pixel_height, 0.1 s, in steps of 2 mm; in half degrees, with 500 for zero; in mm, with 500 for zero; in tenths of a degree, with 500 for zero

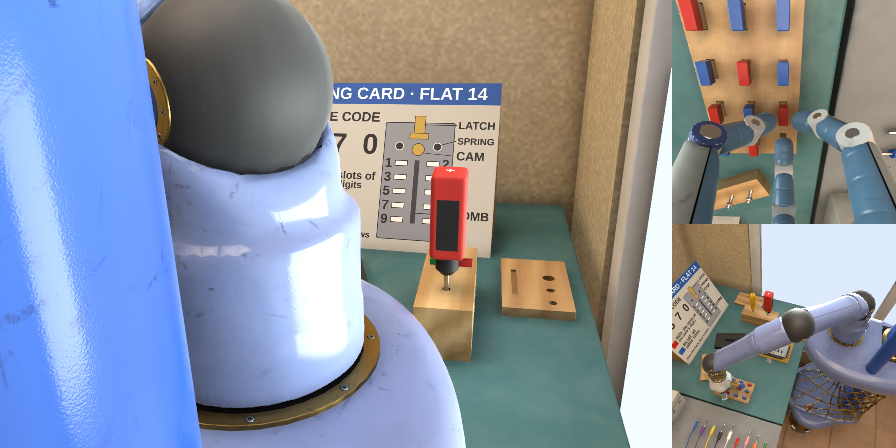R -298 390 861, 0 100 0, -73 0 69, 18, tips 0 -17 146, 15 8 147, -15 9 147. Base. Camera 1197, -1 36 93, 100 4 0

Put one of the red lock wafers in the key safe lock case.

R150271399500499500499t500499500i500500500m500500500
